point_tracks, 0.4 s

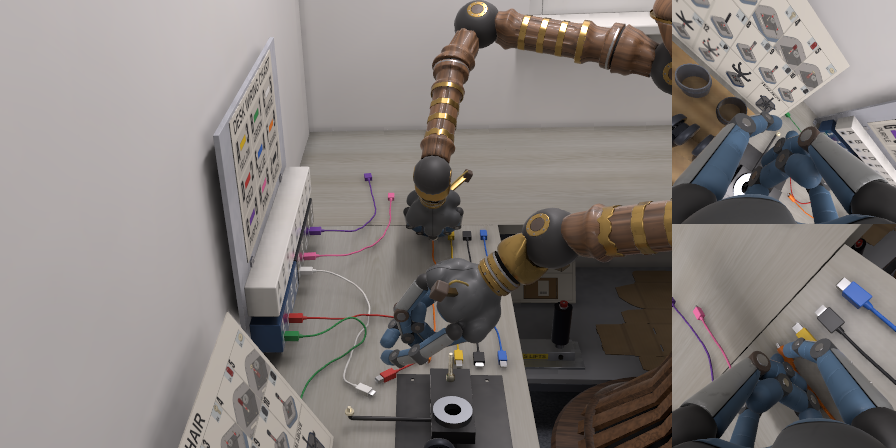R 237 20 1873, 12 43 89, -7 90 -43, 0, tips 0 25 138, 12 0 176, 0 -25 97, -12 0 177. L 82 181 1140, -74 57 36, -67 -65 -34, 0, tips 0 -25 138, 17 -1 179, 0 25 98, -17 0 179. Base. Camera 962, -6 -87 -49
0: (432.3, 208.9, 1.766)
1: (432.9, 227.3, 1.877)
2: (432.8, 234.8, 1.869)
3: (0.000, 0.025, 0.138)
4: (0.012, 0.000, 0.176)
5: (0.000, -0.025, 0.097)
6: (-0.012, 0.000, 0.177)
10: (455.4, 301.8, 1.096)
11: (386.4, 341.3, 1.136)
12: (395.3, 349.4, 1.143)
13: (0.000, -0.025, 0.138)
14: (0.017, -0.001, 0.179)
15: (0.000, 0.025, 0.098)
16: (-0.017, 0.000, 0.179)
base: (0.000, 0.000, 0.000)

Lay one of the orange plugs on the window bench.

0: (432.3, 205.1, 1.764)
1: (432.9, 223.8, 1.876)
2: (432.8, 231.2, 1.867)
3: (0.000, 0.035, 0.121)
4: (-0.002, 0.003, 0.167)
5: (0.000, -0.025, 0.110)
6: (0.002, 0.002, 0.167)
10: (455.4, 301.9, 1.096)
11: (386.5, 341.4, 1.136)
12: (395.3, 349.5, 1.143)
13: (0.000, -0.034, 0.122)
14: (0.017, 0.000, 0.179)
15: (0.000, 0.025, 0.111)
